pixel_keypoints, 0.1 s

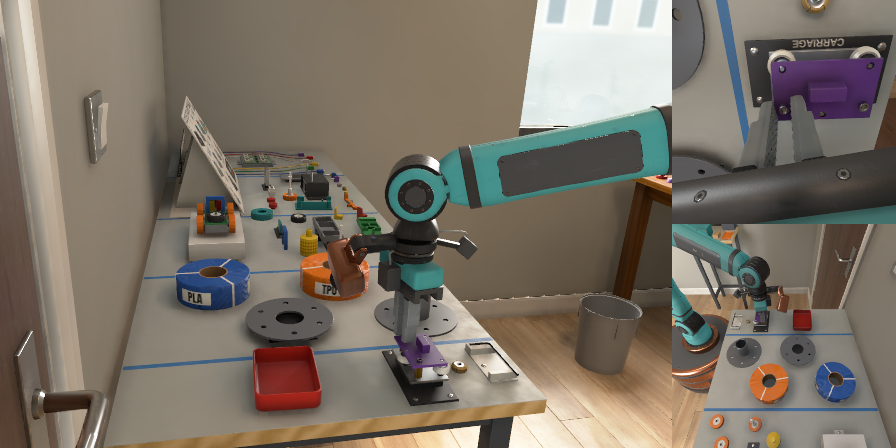R 105 161 882, -4 95 32, 39 31 -87, 14. Base. Camera 494, 4 -95 -32

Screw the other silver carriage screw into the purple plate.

R573548501568652496568661506
